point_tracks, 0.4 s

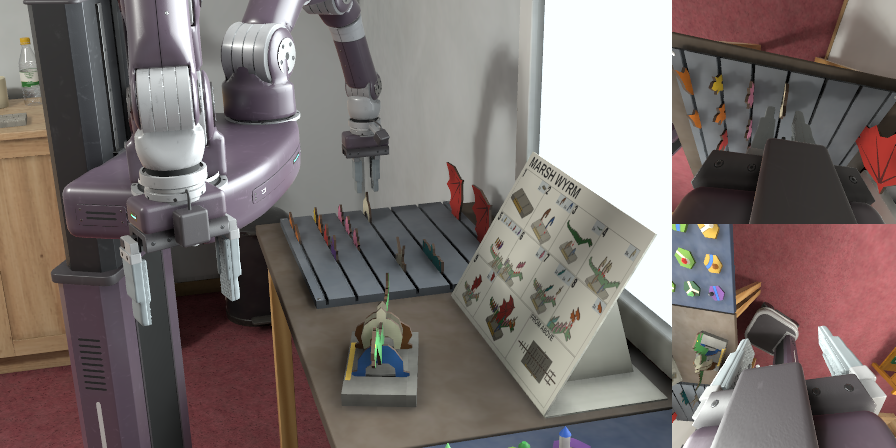R -164 82 1027, 4 94 35, -85 22 -49, 94. L 67 -85 2058, 4 93 35, 98 -11 18, 26. Base. Camera 719, -4 -94 -35
0: (174.9, 194.8, 0.985)
1: (232.4, 284.8, 1.055)
2: (136.8, 311.4, 0.999)
10: (363.9, 132.0, 2.016)
11: (375.7, 183.6, 2.062)
12: (355.2, 185.7, 2.054)
base: (0.000, 0.000, 0.000)

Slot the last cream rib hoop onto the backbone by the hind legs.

0: (175.0, 194.7, 0.985)
1: (232.5, 284.8, 1.055)
2: (136.9, 311.3, 0.999)
10: (364.0, 140.2, 2.023)
11: (375.8, 191.4, 2.069)
12: (355.4, 193.6, 2.061)
